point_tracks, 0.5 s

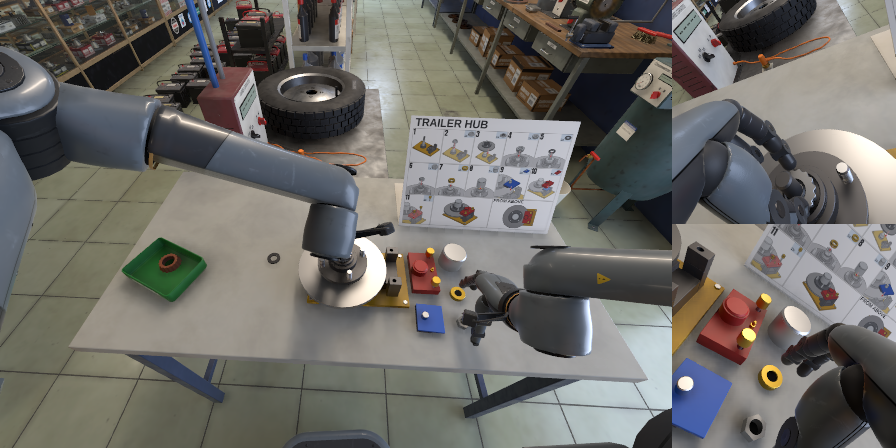R 280 176 571, -2 67 75, 21 -73 65, 96, tips 17 -13 122, 29 106 123, 6 107 124, -13 40 67. L 11 55 618, 18 62 76, 29 71 -65, 14, tips 19 -26 123, 26 -69 125, 6 -45 64, -14 -42 57. Head -2 49. Camera 1480, 0 -66 -75
0: (498.0, 278.5, 0.481)
1: (474.8, 336.9, 0.533)
2: (468.5, 284.1, 0.609)
3: (0.017, -0.013, 0.122)
4: (0.029, 0.106, 0.123)
5: (0.006, 0.107, 0.124)
6: (-0.013, 0.040, 0.067)
10: (329.4, 212.6, 0.526)
11: (342.2, 253.9, 0.607)
12: (337.5, 242.1, 0.629)
13: (0.019, -0.026, 0.123)
14: (0.026, -0.069, 0.125)
15: (0.006, -0.045, 0.064)
16: (-0.014, -0.042, 0.057)
head: (-0.037, 0.851)

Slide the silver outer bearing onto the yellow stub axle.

0: (498.0, 278.3, 0.481)
1: (474.7, 336.7, 0.533)
2: (468.5, 283.9, 0.609)
3: (0.017, -0.012, 0.121)
4: (0.029, 0.106, 0.124)
6: (-0.013, 0.040, 0.066)
10: (329.5, 213.9, 0.528)
11: (343.9, 259.9, 0.600)
12: (335.7, 238.7, 0.639)
13: (0.016, -0.005, 0.123)
14: (0.027, -0.082, 0.125)
15: (0.006, -0.044, 0.074)
16: (-0.013, -0.041, 0.065)
